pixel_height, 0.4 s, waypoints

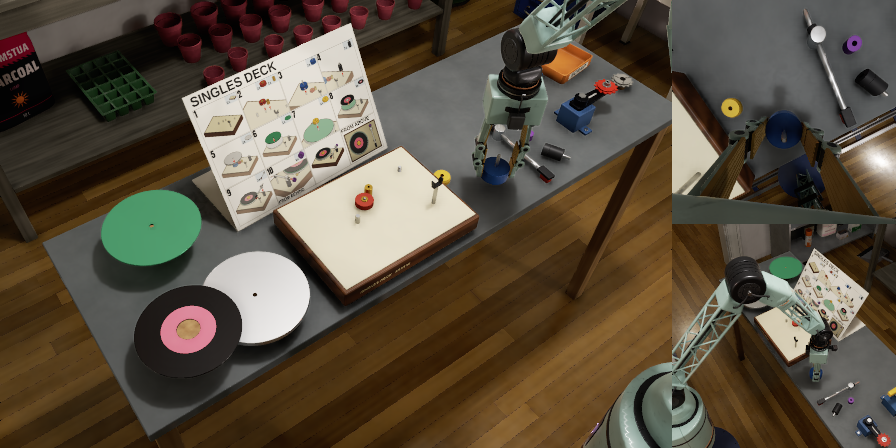R 398 1136 1143, 0 100 0, 100 0 -4, 64. Camera 1207, 1 76 64, 100 -1 0

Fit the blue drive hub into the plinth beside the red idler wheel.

R441161121500500500496
